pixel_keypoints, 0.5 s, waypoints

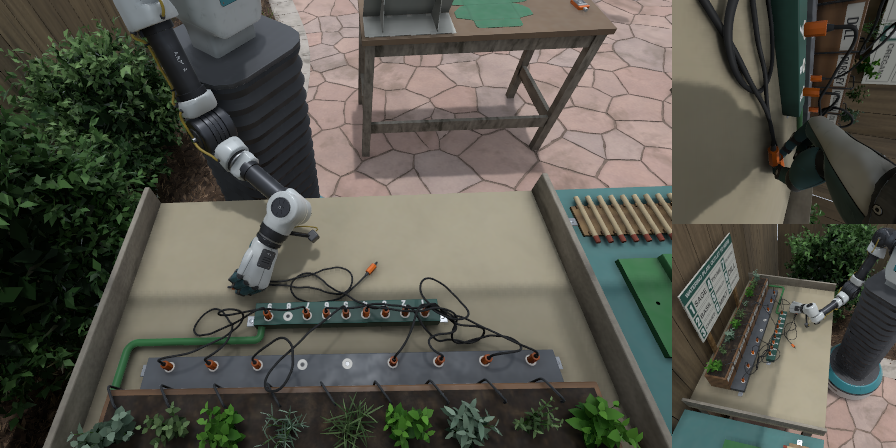R -226 145 814, -71 45 54, 9 82 -56, 3, tips 15 33 124, 16 58 126, 7 44 69, -10 40 61, -21 40 56. Base. Camera 758, -4 -56 -83

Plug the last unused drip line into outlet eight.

R428546458398573464398581468t501509498i502489497m500500494r500501495l500500497 B500500500
